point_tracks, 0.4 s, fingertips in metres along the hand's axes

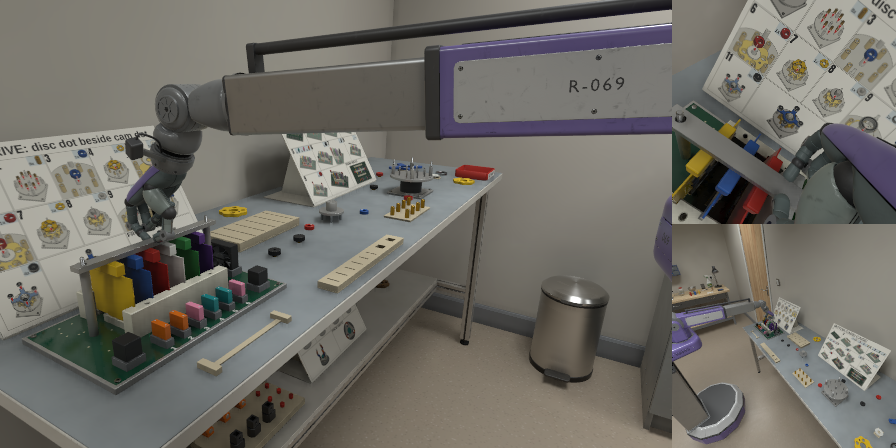R -294 34 762, 13 98 14, -83 3 55, 0, tips 18 32 104, 18 62 105, 7 32 70, -8 29 64, -17 31 57. Base. Camera 394, 2 -95 -32
0: (140.0, 170.1, 0.745)
1: (157.7, 243.9, 0.756)
2: (150.0, 244.0, 0.767)
3 thumb: (0.018, 0.032, 0.104)
4 index: (0.018, 0.062, 0.105)
5 middle: (0.007, 0.032, 0.070)
6 ring: (-0.008, 0.029, 0.064)
7 little: (-0.017, 0.031, 0.057)
base: (0.000, 0.000, 0.000)

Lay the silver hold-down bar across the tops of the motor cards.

0: (139.8, 166.5, 0.744)
1: (157.8, 240.5, 0.754)
2: (149.6, 240.7, 0.766)
3 thumb: (0.018, 0.031, 0.104)
4 index: (0.018, 0.063, 0.105)
